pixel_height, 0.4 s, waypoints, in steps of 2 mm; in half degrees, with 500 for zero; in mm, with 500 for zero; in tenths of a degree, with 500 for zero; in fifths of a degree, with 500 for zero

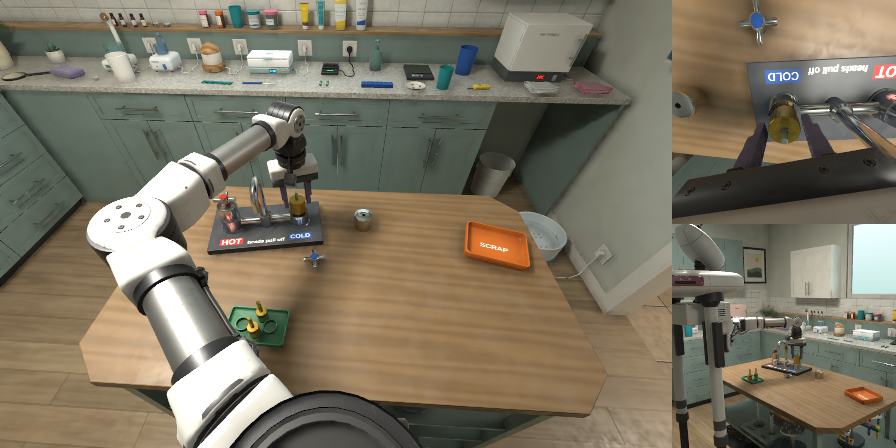R -102 511 585, 1 100 1, -95 1 -30, 48. Base. Head -4 46. Camera 1459, 0 72 70, 100 0 0

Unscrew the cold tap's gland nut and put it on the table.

R296199474501602501500
